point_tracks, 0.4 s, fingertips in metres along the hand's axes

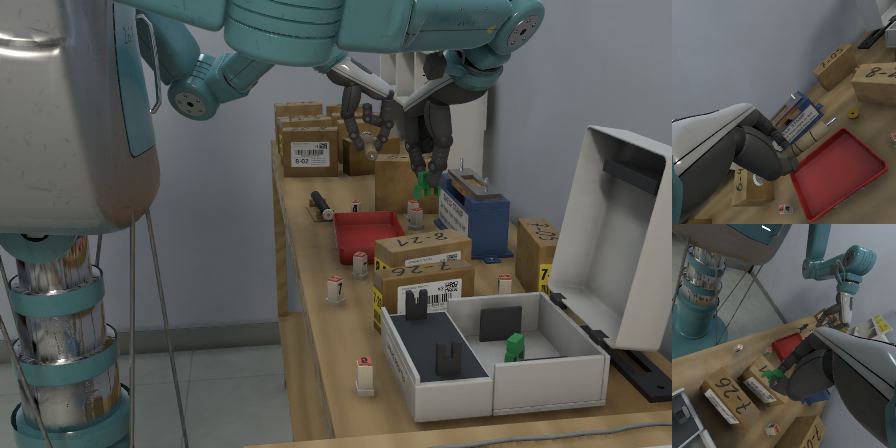R 114 -61 943, 2 95 30, -47 -26 84, 0, tips 16 36 124, 16 58 125, 7 45 63. L 54 -130 1230, 1 95 30, -100 3 -5, 5, tips 15 -32 124, 16 -60 125, 6 -45 63. Base. Camera 422, -2 -95 -30
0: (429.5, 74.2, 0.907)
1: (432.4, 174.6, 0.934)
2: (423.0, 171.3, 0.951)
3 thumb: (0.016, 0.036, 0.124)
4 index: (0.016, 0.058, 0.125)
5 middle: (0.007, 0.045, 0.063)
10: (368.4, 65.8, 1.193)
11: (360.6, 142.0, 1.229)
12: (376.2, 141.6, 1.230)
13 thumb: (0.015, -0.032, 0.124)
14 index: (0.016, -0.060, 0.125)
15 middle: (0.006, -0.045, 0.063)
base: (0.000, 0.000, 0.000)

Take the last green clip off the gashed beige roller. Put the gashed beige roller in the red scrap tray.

0: (429.4, 74.1, 0.907)
1: (432.3, 174.5, 0.935)
2: (422.9, 171.2, 0.952)
3 thumb: (0.017, 0.047, 0.120)
4 index: (0.018, 0.047, 0.121)
10: (368.3, 101.1, 1.212)
11: (362.2, 175.1, 1.248)
12: (374.4, 174.7, 1.249)
13 thumb: (0.015, -0.044, 0.120)
14 index: (0.018, -0.048, 0.121)
15 middle: (0.006, -0.044, 0.063)
